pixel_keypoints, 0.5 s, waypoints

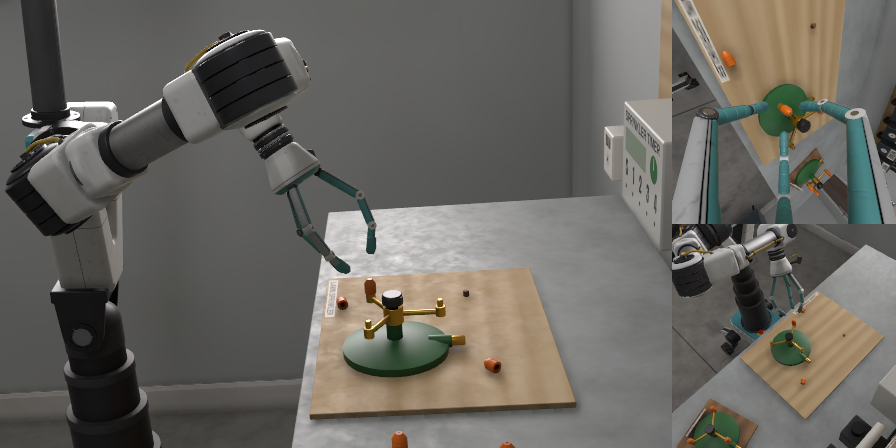R 23 56 1542, 55 84 3, 50 -30 -81, 54, tips 0 -33 199, 29 17 199, -29 17 200. Base. Camera 718, -8 -93 -35

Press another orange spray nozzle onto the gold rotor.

R484457584514558562492552559t500500500i500500500m500500500 B500500500
